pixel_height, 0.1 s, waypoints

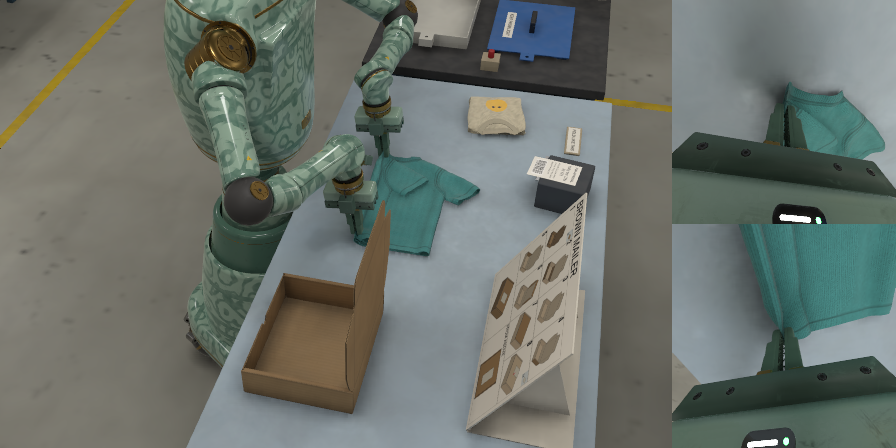R 28 1330 1496, 13 99 -3, 96 -14 -25, 4. L 101 1333 1786, 13 99 -4, 96 -14 -25, 4. Base. Camera 1366, -1 66 75, 100 1 0

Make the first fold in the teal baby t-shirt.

R350230025500499500496 L377154022501500501496 B500499500
